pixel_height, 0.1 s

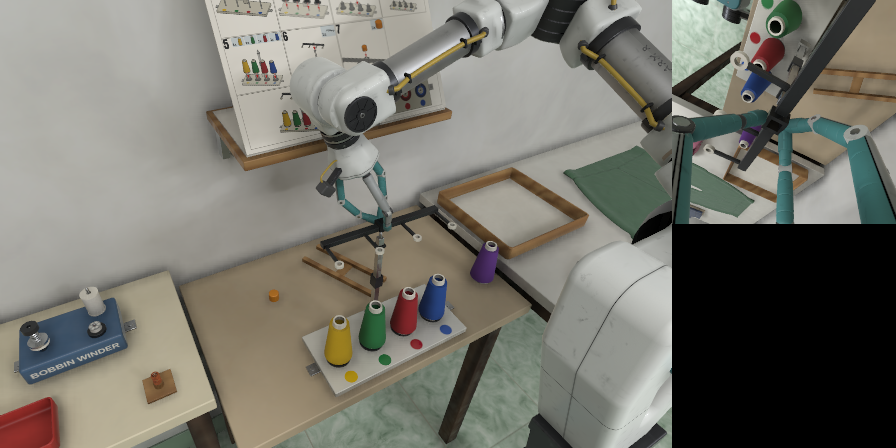R 92 507 646, 36 92 16, -45 2 89, 11, tips 0 -25 198, 4 3 199, -3 4 198. Camera 787, 1 63 78, 100 -2 0

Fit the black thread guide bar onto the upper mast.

R378220275501499500518t500525491i469480482m530481483
